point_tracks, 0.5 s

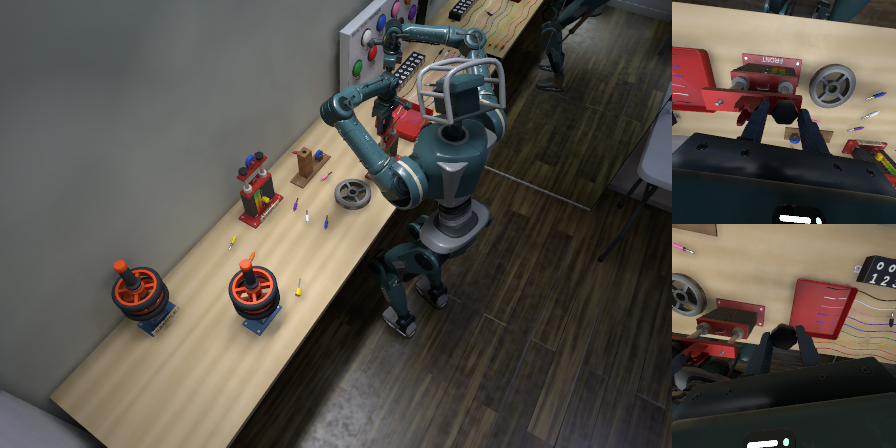R 215 -600 1899, 0 59 80, 17 -79 59, 33. L 186 -382 1805, 1 57 82, -64 63 -43, 41. Base. Camera 1521, -1 -59 -81
0: (390.2, 50.2, 1.802)
1: (386.8, 80.4, 1.883)
2: (388.1, 72.5, 1.914)
10: (385.3, 100.7, 1.706)
11: (378.0, 129.2, 1.792)
12: (387.5, 120.7, 1.818)
base: (0.000, 0.000, 0.000)

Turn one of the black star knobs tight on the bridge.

0: (390.1, 50.2, 1.803)
1: (387.1, 78.0, 1.893)
2: (387.7, 74.9, 1.905)
10: (385.2, 100.8, 1.705)
11: (379.2, 128.3, 1.794)
12: (386.3, 121.7, 1.814)
